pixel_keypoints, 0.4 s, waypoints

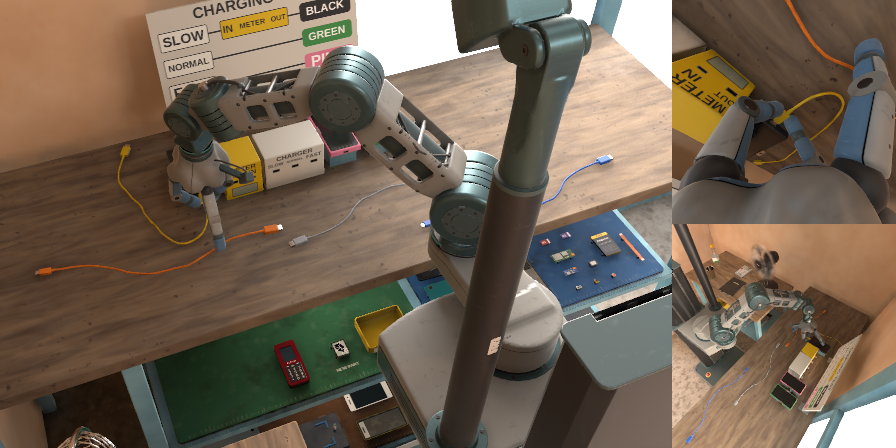R -254 -49 1497, -8 51 86, -93 28 -25, 8, tips 0 -14 158, 110 0 149, 0 14 158, -109 0 149. Base. Camera 1123, 0 -68 -74

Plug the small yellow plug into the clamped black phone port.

R362406501372457500362461501t500503499i500500500m500494497r500500500 B500500500
